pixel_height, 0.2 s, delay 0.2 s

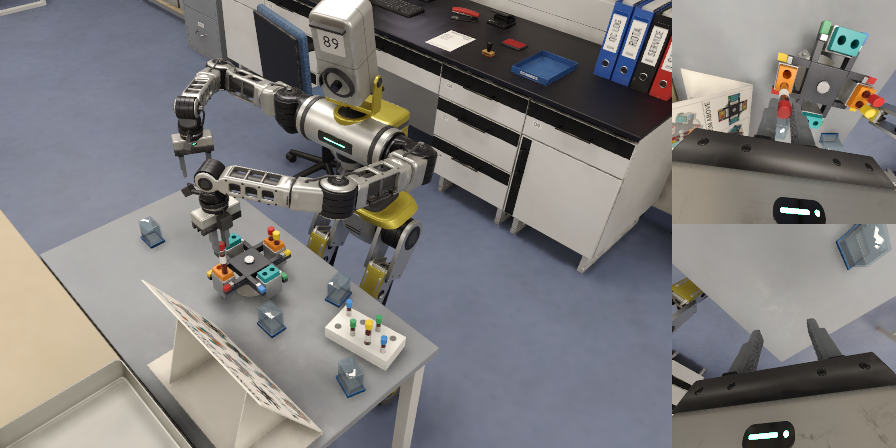R -393 1029 1467, 0 100 0, -95 0 -30, 62. L -269 1004 1115, 0 100 0, 73 0 69, 18. Base. Camera 1202, 1 64 77, 100 -2 0

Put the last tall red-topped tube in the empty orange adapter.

R196170173 L222256156500500500494 B500500500
